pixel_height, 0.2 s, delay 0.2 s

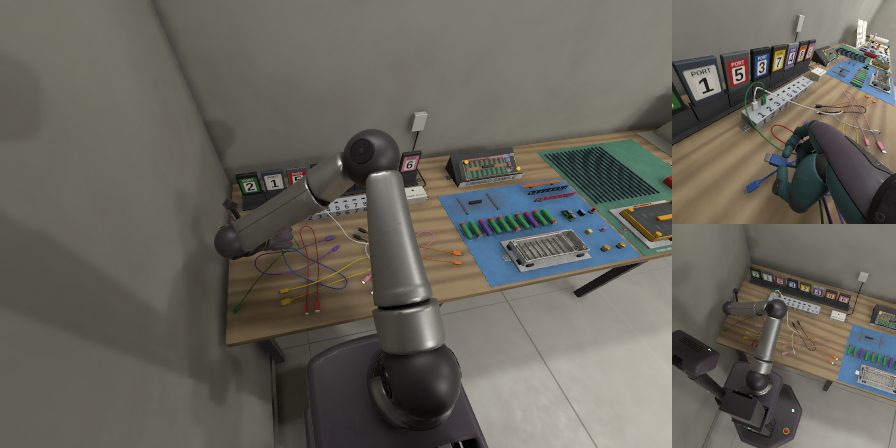R -183 682 469, -23 92 33, 86 3 51, 4, tips 18 33 107, 19 60 108, 6 45 62, -10 43 55, -22 42 50. Base. Camera 763, 0 79 61, 100 0 0

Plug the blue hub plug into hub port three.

R291233118486540502496t503523485i504479486m500500500r500500501l501500500 B500500500
